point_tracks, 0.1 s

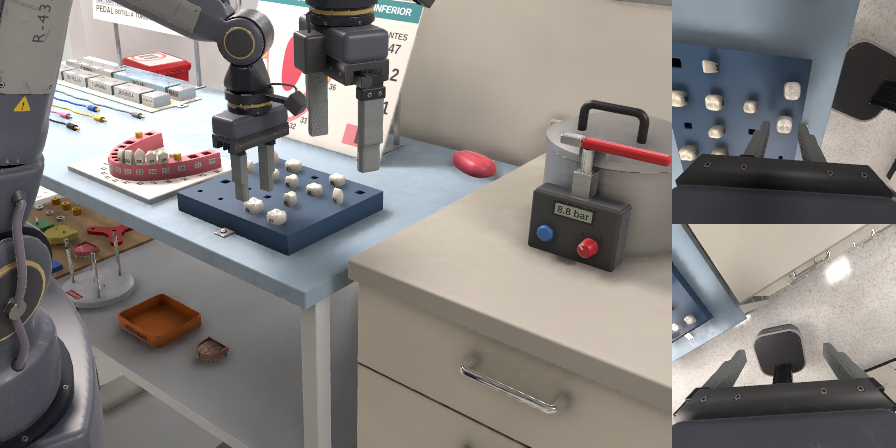R 6 -86 799, 1 90 43, 42 39 -82, 110. L -122 -55 1164, 1 91 42, -64 33 -69, 40. Base. Camera 511, -1 -91 -42
0: (340.6, 21.1, 0.748)
1: (315.5, 122.0, 0.852)
2: (369.9, 159.6, 0.745)
10: (249.0, 108.6, 1.113)
11: (238.8, 192.2, 1.143)
12: (267.4, 180.4, 1.185)
base: (0.000, 0.000, 0.000)

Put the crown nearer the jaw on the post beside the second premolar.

0: (340.5, 21.1, 0.748)
1: (315.4, 121.9, 0.852)
2: (369.7, 159.6, 0.745)
10: (248.6, 110.1, 1.115)
11: (238.3, 193.5, 1.145)
12: (267.0, 181.7, 1.186)
